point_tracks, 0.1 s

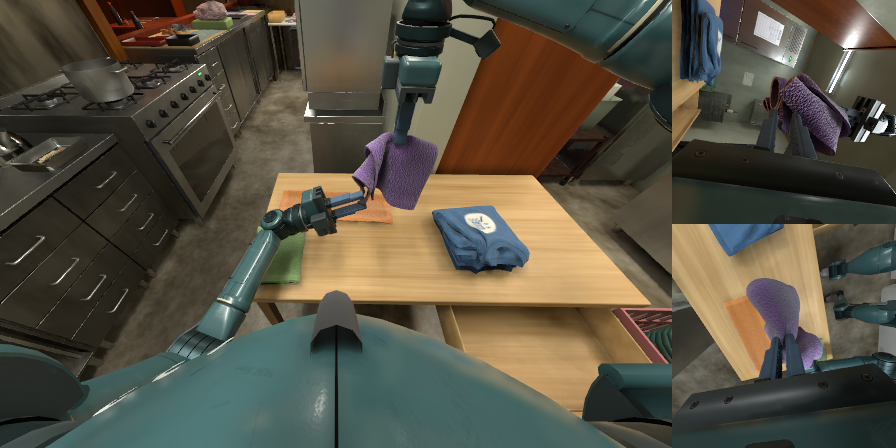R 115 -160 402, 1 67 75, -9 74 -66, 7. L 54 -53 509, 95 -27 -18, -32 -71 -63, 18. Base. Head 0 49. Camera 1349, 0 -66 -75
0: (416.7, 51.5, 0.313)
1: (398.2, 130.6, 0.411)
2: (399.6, 137.8, 0.393)
10: (309.8, 214.3, 0.531)
11: (356.5, 193.2, 0.497)
12: (360.8, 206.3, 0.521)
base: (0.000, 0.000, 0.000)
head: (0.001, 0.851)

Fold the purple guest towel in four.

0: (416.6, 51.3, 0.313)
1: (398.2, 130.9, 0.410)
2: (399.5, 137.3, 0.394)
10: (309.7, 214.3, 0.531)
11: (356.5, 193.2, 0.497)
12: (360.7, 206.3, 0.521)
head: (0.002, 0.851)
